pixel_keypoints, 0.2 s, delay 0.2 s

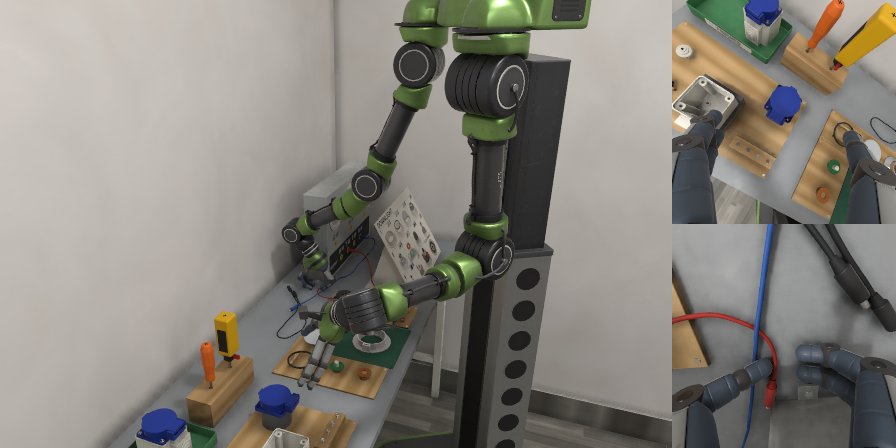R -68 232 1866, 3 89 45, -94 -14 33, 22, tips 0 -20 129, 12 19 131, -12 19 131. L -65 292 1164, -52 73 44, -7 -55 83, 126, tips 0 75 145, 12 -74 147, -12 -74 147. Base. Camera 921, -2 -93 -38

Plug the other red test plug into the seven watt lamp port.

R482552502490598500476594502t500500501i500500500m500500500 L498641500 B500500500
